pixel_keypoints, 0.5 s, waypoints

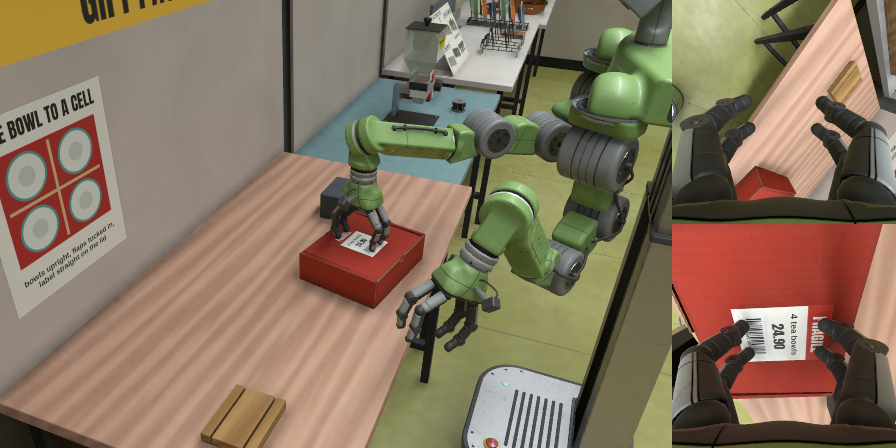R 55 29 1409, -4 86 51, -84 -31 45, 76, tips 19 -46 147, 18 46 147, -18 46 147, -18 -46 147. L 156 187 1027, -47 82 31, -82 -28 -50, 70, tips 19 43 147, 18 -43 146, -18 -44 146, -18 43 147. Base. Camera 830, 3 -86 -51

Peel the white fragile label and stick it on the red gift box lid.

R527434502538511507503489503t500500500i500500500m500500500r500500500 L625579500570654501606668499t500501499i500500500m500499500r500500500 B500501500
